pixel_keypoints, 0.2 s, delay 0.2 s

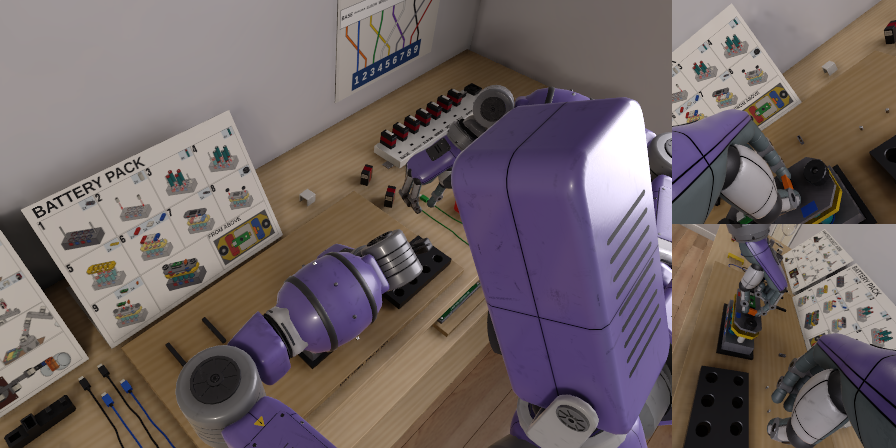R 171 -40 1005, -3 68 73, -96 19 -21, 15, tips 15 32 124, 23 62 125, 6 62 125, -10 40 66. L 12 117 937, -3 67 74, 69 55 -47, 3, tips 17 -36 124, 16 -62 125, 7 -45 63, -10 -43 56. Base. Camera 889, 3 -68 -73

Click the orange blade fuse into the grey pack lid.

R597396501t500500500i500500500m500500500r500500500 L507533502508600503501592500t504469485i506533483m500500500r500501500 B500500500
